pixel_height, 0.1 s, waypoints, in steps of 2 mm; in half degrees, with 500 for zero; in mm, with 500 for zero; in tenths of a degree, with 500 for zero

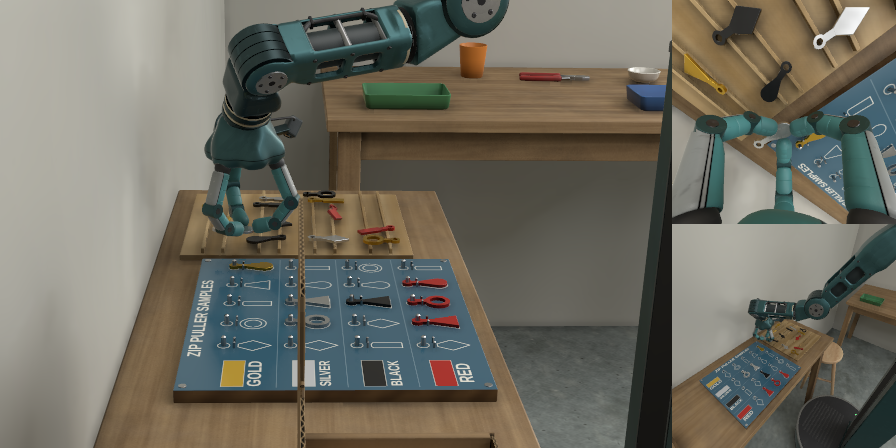R -106 460 1297, 0 100 0, 38 0 -93, 17, tips 0 -17 137, 14 8 136, -14 8 137. Base. Camera 1302, 1 33 95, 100 -2 0

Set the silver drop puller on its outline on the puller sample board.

R258235422500501500485t500502499i497498498m503498498 B500500500
